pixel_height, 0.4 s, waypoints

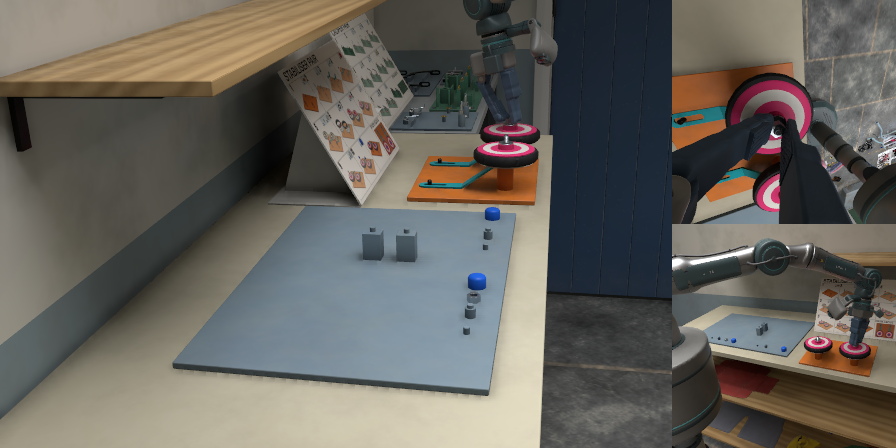R 353 417 1756, 20 96 -17, 76 -26 -59, 15. Base. Camera 536, -2 34 94, 100 5 0

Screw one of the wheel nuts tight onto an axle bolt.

R509117119501615501485 B500500500
